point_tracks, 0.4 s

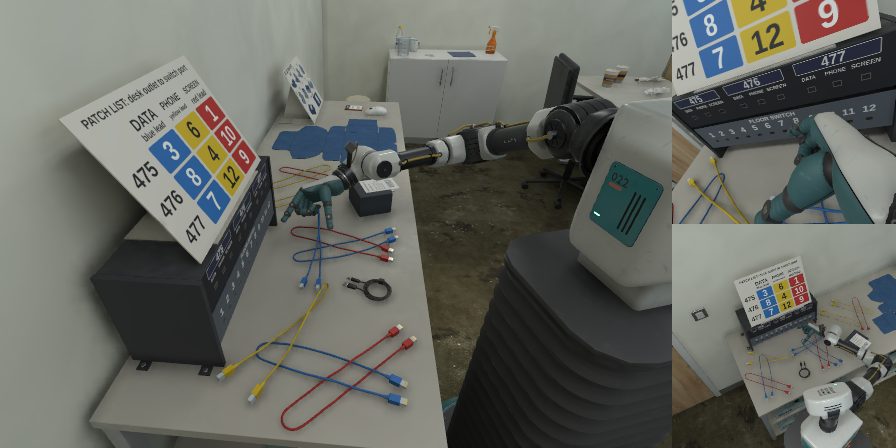R -71 -6 920, -21 91 -35, -97 -14 21, 72, tips 15 -12 123, 15 106 124, 6 44 74, -10 41 66, -21 39 60. Base. Camera 683, 0 -81 -58
0: (316.9, 177.7, 0.962)
1: (324.0, 223.0, 0.910)
2: (288.3, 217.8, 0.929)
3: (0.015, -0.012, 0.123)
4: (0.015, 0.106, 0.124)
5: (0.006, 0.044, 0.074)
6: (-0.010, 0.041, 0.066)
7: (-0.021, 0.039, 0.060)
base: (0.000, 0.000, 0.000)

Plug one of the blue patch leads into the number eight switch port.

0: (316.7, 183.0, 0.962)
1: (320.9, 229.5, 0.923)
2: (292.7, 225.3, 0.939)
3: (0.015, 0.001, 0.124)
4: (0.015, 0.092, 0.125)
